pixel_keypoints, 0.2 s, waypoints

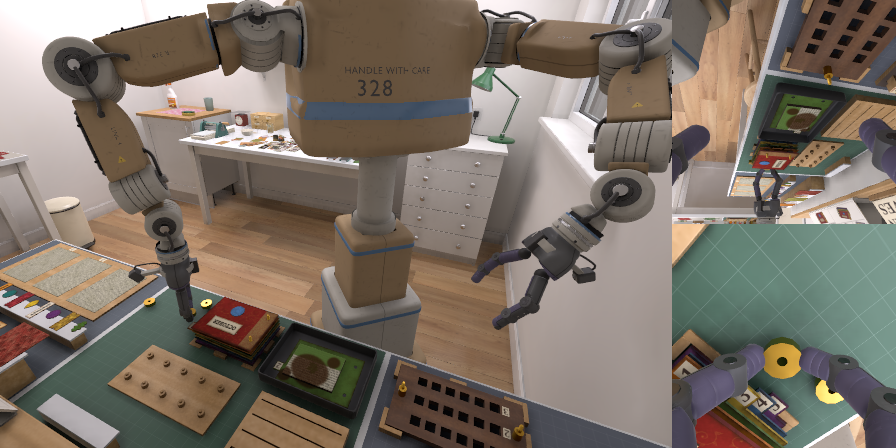R -338 198 728, -1 88 47, -38 -44 81, 19, tips 0 -19 146, 0 16 146. L 263 125 543, -58 69 43, -9 47 -88, 95, tips 0 56 146, 0 -55 147. Base. Camera 560, 1 -88 -48

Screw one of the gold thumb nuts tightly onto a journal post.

R343549465357619481352611458t500510497i500485495 L712539500664646495641575504t500500500i500500500 B500500500
